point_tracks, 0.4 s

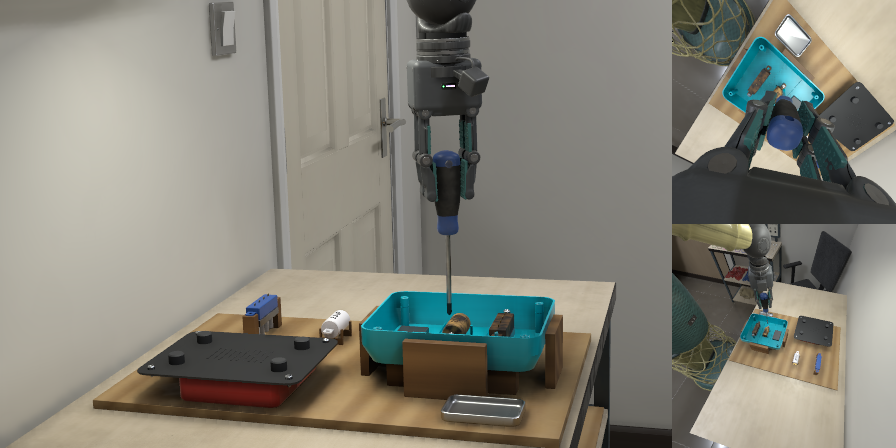R 133 -50 1320, 4 98 20, -99 6 -10, 31. Base. Camera 1339, -4 -98 -20
0: (443.0, 81.4, 1.296)
1: (466.1, 180.0, 1.322)
2: (424.7, 182.6, 1.317)
base: (0.000, 0.000, 0.000)

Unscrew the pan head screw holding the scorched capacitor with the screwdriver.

0: (443.6, 82.7, 1.296)
1: (453.6, 182.7, 1.318)
2: (437.3, 182.5, 1.323)
